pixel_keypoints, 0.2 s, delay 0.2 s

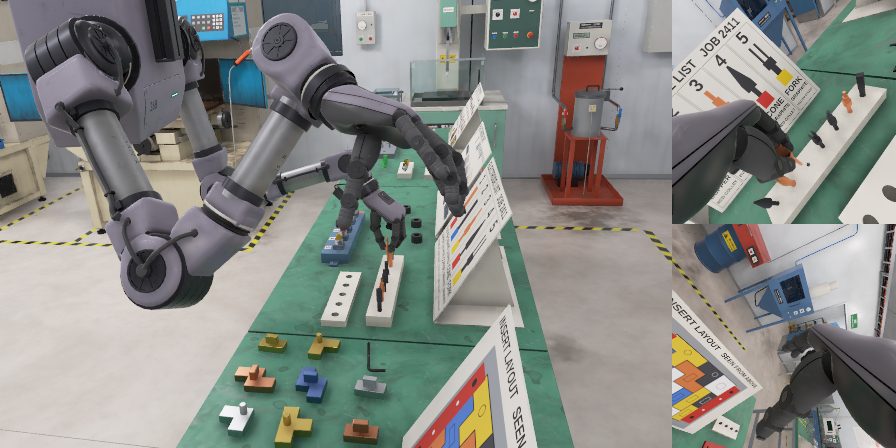R 64 -14 549, 6 97 -23, 94 -13 -33, 96, tips 15 -12 123, 26 105 124, 5 106 125, -16 106 122, -40 102 103. L 129 55 1340, 6 92 38, -85 -15 50, 5, tips 14 -35 124, 21 -57 126, 5 -53 124, -11 -40 58, -27 -38 54. Base. Camera 666, -6 -92 -38

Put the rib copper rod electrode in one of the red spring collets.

R552318500 L543409516541477514547477517t502486495i499511496m500504498r500498498l500499498
